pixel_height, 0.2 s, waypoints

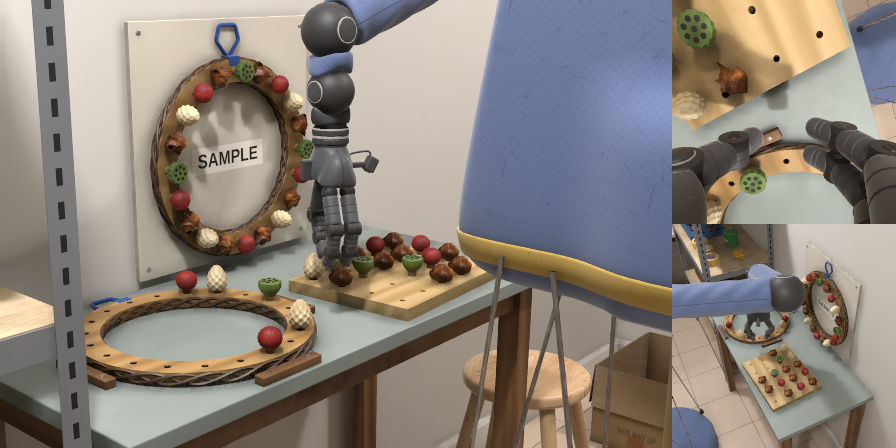R -8 437 1537, 0 100 -4, 36 -3 -93, 40, tips 0 -32 177, 15 31 178, -15 31 178. Base. Camera 546, 0 25 97, 100 0 0

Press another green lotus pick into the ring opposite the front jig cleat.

R344241109501497499500t500500500i500500500m500500500 B500500500
